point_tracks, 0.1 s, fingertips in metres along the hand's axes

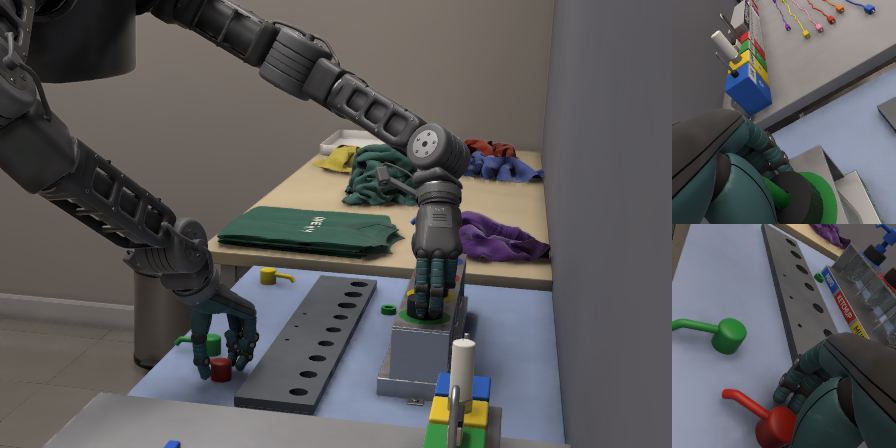R -164 200 1455, -4 97 23, 65 -15 74, 43, tips 15 18 124, 24 76 125, 6 76 126, -10 40 66. L 127 110 1437, -4 97 23, 1 -23 97, 42, tips 15 -17 124, 23 -74 125, 6 -74 125, -10 -43 55. Base. Camera 559, 4 -97 -23
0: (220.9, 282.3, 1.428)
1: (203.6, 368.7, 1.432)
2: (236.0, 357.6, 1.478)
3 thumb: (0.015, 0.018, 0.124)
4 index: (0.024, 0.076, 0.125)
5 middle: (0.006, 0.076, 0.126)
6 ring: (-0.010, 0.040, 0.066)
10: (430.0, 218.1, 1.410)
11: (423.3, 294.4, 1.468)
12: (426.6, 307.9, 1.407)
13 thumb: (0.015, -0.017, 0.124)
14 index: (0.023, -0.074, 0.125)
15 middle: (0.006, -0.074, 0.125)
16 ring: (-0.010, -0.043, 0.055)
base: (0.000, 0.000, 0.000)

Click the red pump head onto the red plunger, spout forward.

0: (220.8, 282.2, 1.428)
1: (203.4, 368.6, 1.432)
2: (236.0, 357.4, 1.479)
3 thumb: (0.015, 0.017, 0.124)
6 ring: (-0.010, 0.041, 0.066)
10: (429.9, 218.1, 1.410)
11: (423.8, 295.8, 1.461)
12: (426.3, 306.2, 1.414)
13 thumb: (0.016, -0.039, 0.120)
14 index: (0.022, -0.062, 0.123)
15 middle: (0.006, -0.063, 0.122)
